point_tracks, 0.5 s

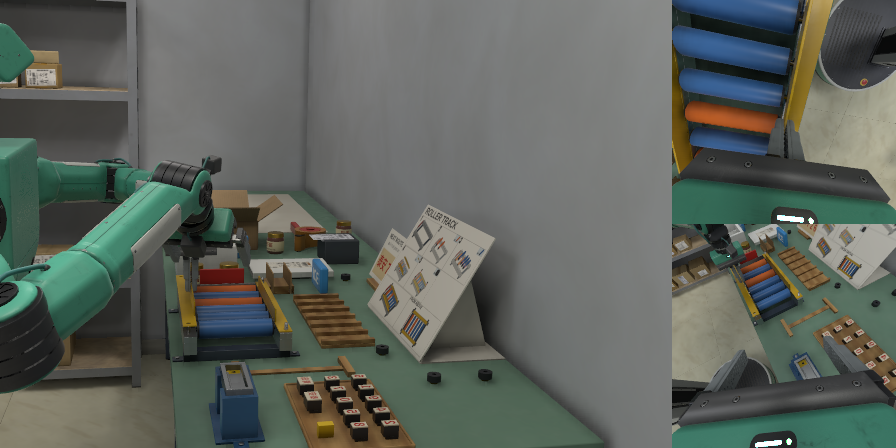R -209 53 1374, 8 51 86, 99 5 -12, 110. L -324 137 1842, -3 98 19, -97 1 -22, 3. Base. Camera 600, 3 -98 -19
0: (193.2, 218.1, 1.271)
1: (171.8, 252.9, 1.382)
2: (247.7, 257.4, 1.366)
10: (189.8, 231.8, 1.819)
11: (184.8, 284.6, 1.839)
12: (195.1, 284.3, 1.844)
base: (0.000, 0.000, 0.000)

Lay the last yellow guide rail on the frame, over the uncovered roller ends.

0: (193.2, 218.1, 1.271)
1: (171.8, 252.8, 1.382)
2: (247.7, 257.4, 1.366)
10: (189.7, 236.1, 1.821)
11: (185.4, 288.8, 1.841)
12: (194.4, 288.5, 1.846)
